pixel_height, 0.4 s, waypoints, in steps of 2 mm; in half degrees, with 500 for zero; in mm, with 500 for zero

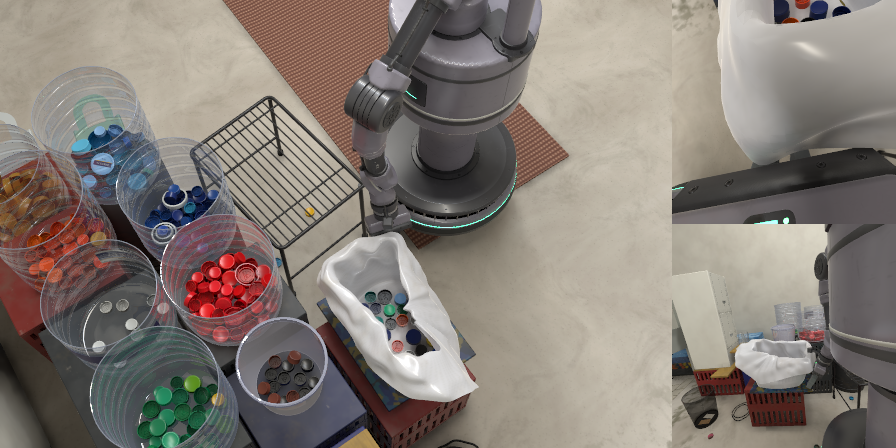R 65 1899 885, 16 88 -44, -94 0 -33, 14. Camera 2199, -4 89 46, 100 5 0

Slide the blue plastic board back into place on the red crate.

R393271148499499500501
